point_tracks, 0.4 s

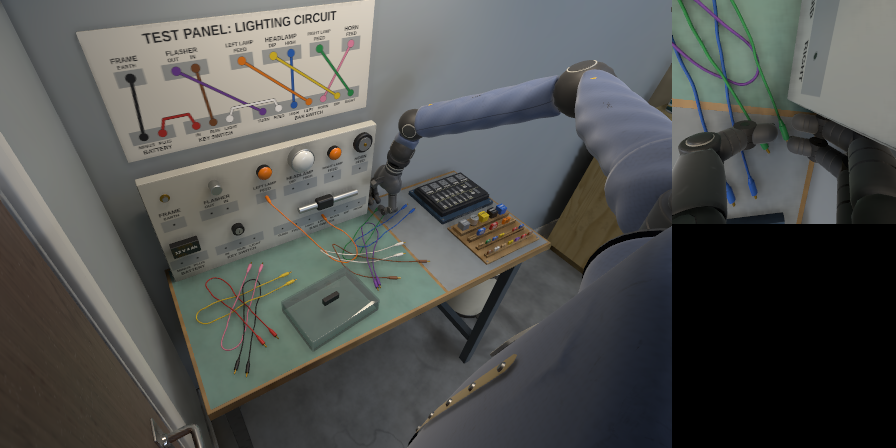R 148 -66 1384, -23 64 74, -54 -71 45, 13, tips 0 -19 159, 15 18 160, -15 15 160. Base. Camera 912, 3 -74 -68
0: (386.5, 181.3, 1.296)
1: (378.5, 208.1, 1.377)
2: (373.1, 201.9, 1.392)
3: (0.000, -0.019, 0.159)
4: (0.015, 0.018, 0.160)
5: (-0.015, 0.015, 0.160)
base: (0.000, 0.000, 0.000)

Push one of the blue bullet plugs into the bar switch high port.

0: (384.3, 181.6, 1.304)
1: (377.1, 209.0, 1.383)
2: (371.2, 202.4, 1.399)
5: (-0.015, 0.021, 0.161)
